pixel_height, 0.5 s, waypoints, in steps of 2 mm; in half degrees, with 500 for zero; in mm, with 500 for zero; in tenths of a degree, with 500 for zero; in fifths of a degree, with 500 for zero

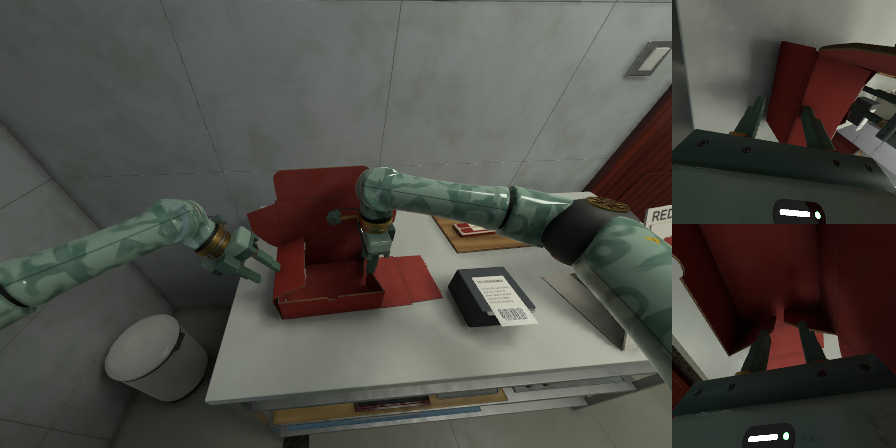R 79 432 360, 0 100 2, -13 -2 99, 39. L -165 432 325, 56 82 8, 81 -57 11, 52. Base. Head -4 41. Camera 1316, 0 66 75, 100 0 0

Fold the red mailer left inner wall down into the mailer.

R367266432497500499493 L289269439494500536495 B500500499
